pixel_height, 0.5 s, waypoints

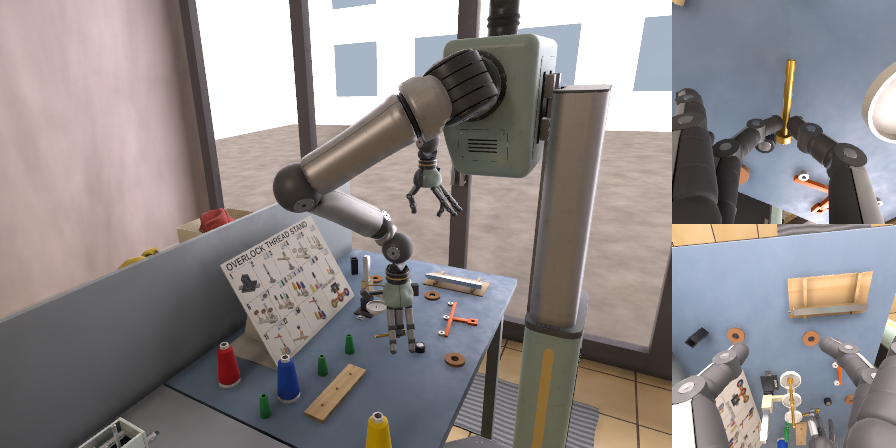R 283 454 1401, 0 100 0, 85 0 -52, 69, tips 0 -44 145, 23 103 129, 0 43 147, -23 100 132. L 131 649 996, 0 100 -1, -2 1 100, 2, tips 0 12 145, 23 -84 143, 0 -8 147, -23 -79 145. Base. Camera 701, -2 33 94, 100 5 0

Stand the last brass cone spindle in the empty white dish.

R426210247500500500499t500500500i500499500r500503497 L396326062500484489498t500491496i500495497m500515493r500500500 B500500500
